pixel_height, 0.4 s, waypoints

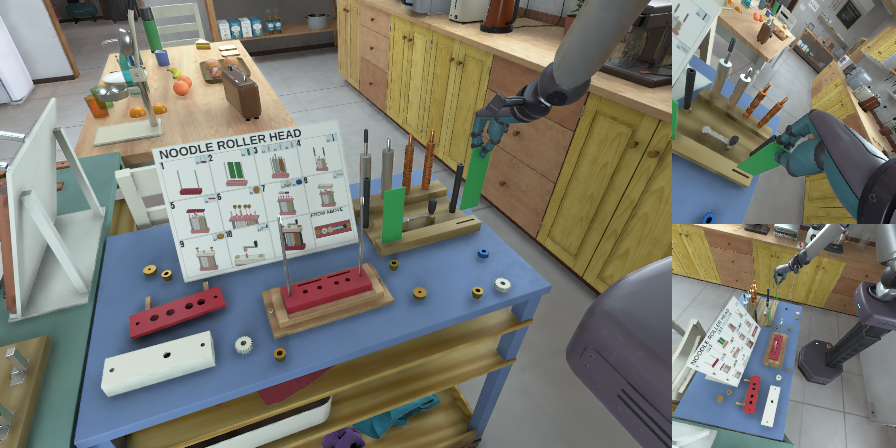R 310 417 790, -4 99 13, -34 -13 93, 0, tips 15 40 124, 24 52 126, 7 52 125, -10 40 60, -20 38 55. Base. Camera 645, -2 61 79, 100 3 0

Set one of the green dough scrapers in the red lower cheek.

R461131288499500500500t506538477i493479489m497480488r500500500l501500500 B500501500
